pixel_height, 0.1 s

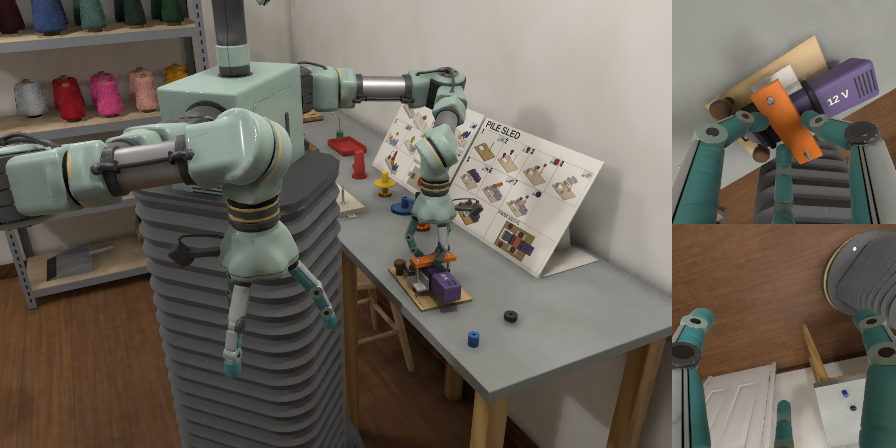R -103 442 613, 0 100 0, 37 0 93, 142, tips 0 -82 147, 71 41 147, -71 41 147. L 197 643 1149, 0 100 -3, 29 -3 -96, 37, tips 0 28 147, 22 -14 146, -22 -13 147. Base. Camera 732, -1 44 90, 100 3 0

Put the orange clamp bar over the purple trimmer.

R265325290 L431255083500500500485t500491498i499506499m502506498 B500500500
